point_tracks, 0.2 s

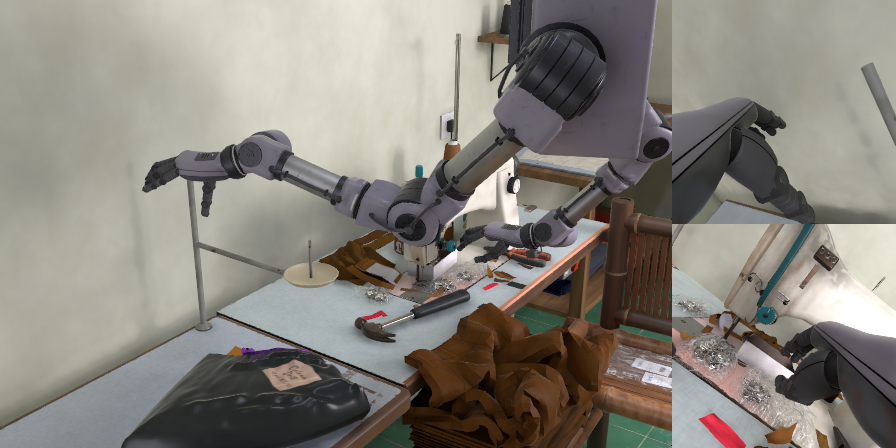R 359 89 2067, -44 69 58, -72 -65 22, 36, tips 17 49 121, 25 99 126, 5 100 125, -16 100 122, -39 98 105. L -307 -54 1611, -49 72 49, 86 49 13, 96, tips 15 12 123, 26 -105 124, 5 -106 125, -16 -106 122, -40 -102 103. Base. Camera 901, -3 -93 -37
0: (504.2, 225.6, 1.998)
1: (486.0, 265.6, 2.061)
2: (469.2, 250.9, 2.074)
3: (0.017, 0.049, 0.121)
4: (0.025, 0.099, 0.126)
5: (0.005, 0.100, 0.125)
6: (-0.016, 0.100, 0.122)
7: (-0.039, 0.098, 0.105)
10: (203.6, 148.3, 1.553)
11: (204.3, 209.9, 1.619)
12: (152.0, 180.4, 1.603)
13: (0.015, 0.012, 0.123)
14: (0.026, -0.105, 0.124)
15: (0.005, -0.106, 0.125)
16: (-0.016, -0.106, 0.122)
17: (-0.040, -0.102, 0.103)
base: (0.000, 0.000, 0.000)

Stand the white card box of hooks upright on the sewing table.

0: (494.9, 226.5, 2.012)
1: (477.1, 266.2, 2.076)
2: (460.5, 251.6, 2.088)
3: (0.017, 0.049, 0.120)
4: (0.026, 0.099, 0.126)
6: (-0.015, 0.100, 0.122)
10: (203.4, 148.1, 1.553)
11: (204.0, 209.7, 1.619)
12: (151.7, 180.2, 1.603)
